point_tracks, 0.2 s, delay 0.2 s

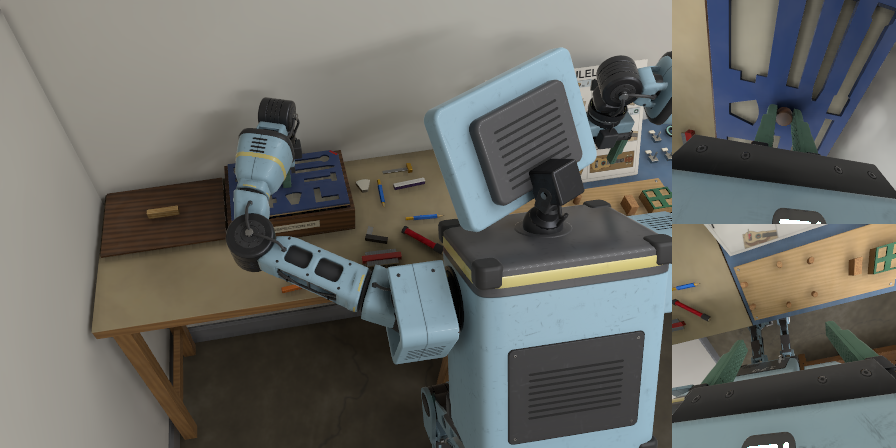R 527 -134 1246, 3 62 79, 99 -13 7, 110. L -124 -113 1462, 3 62 78, -16 -77 62, 21. Base. Camera 1183, -3 -62 -79
0: (602.3, 116.6, 1.152)
1: (554.2, 163.5, 1.242)
2: (613.2, 155.9, 1.250)
10: (280.3, 142.5, 1.368)
11: (284.3, 171.7, 1.475)
12: (286.2, 183.7, 1.450)
base: (0.000, 0.000, 0.000)

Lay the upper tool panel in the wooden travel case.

0: (602.5, 116.6, 1.152)
1: (554.3, 163.5, 1.242)
2: (613.3, 155.9, 1.250)
10: (280.6, 143.3, 1.370)
11: (284.8, 173.5, 1.474)
12: (286.2, 183.0, 1.454)
